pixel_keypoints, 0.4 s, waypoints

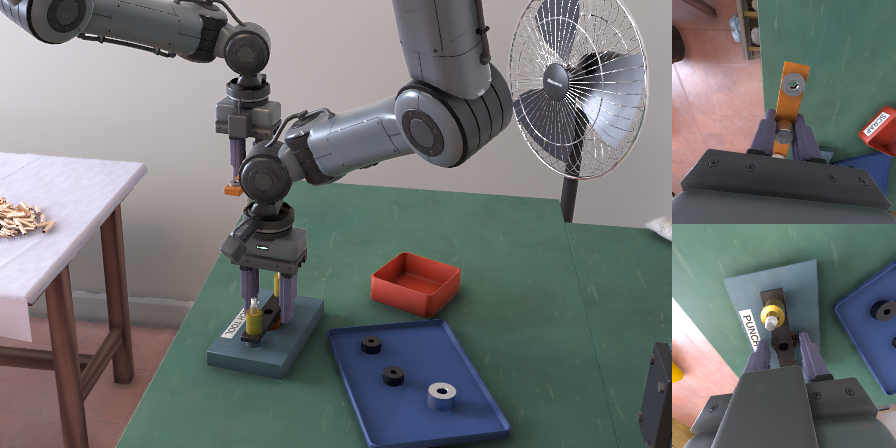R -95 119 1285, -3 91 42, 96 15 -25, 44. L -141 -81 1483, -3 91 42, 96 15 -25, 25. Base. Camera 702, 3 -91 -42

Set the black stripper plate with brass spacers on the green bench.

R433510500421620497445626503 L412319500423425501403421499
